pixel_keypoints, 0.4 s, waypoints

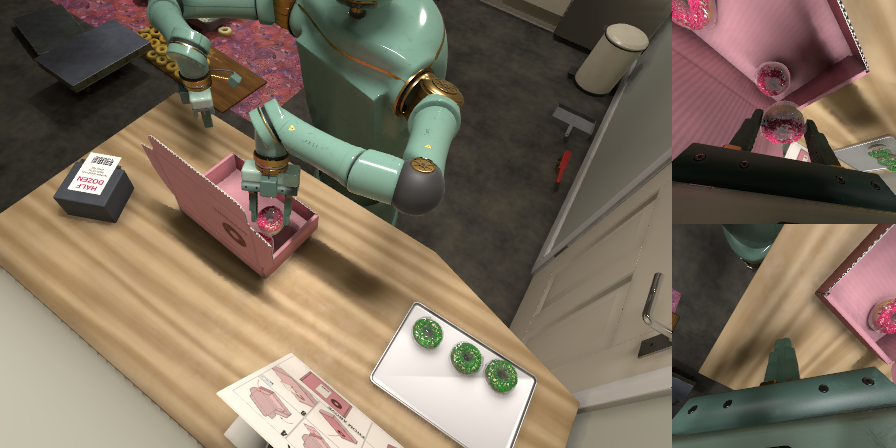R -324 -259 1024, -8 52 85, 27 83 -48, 0. L -140 -15 867, -11 81 58, 99 11 4, 57. Base. Camera 873, 8 -52 -85

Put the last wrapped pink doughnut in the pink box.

R362289500372342500373351500 L402402566417476559387468563 B500500500
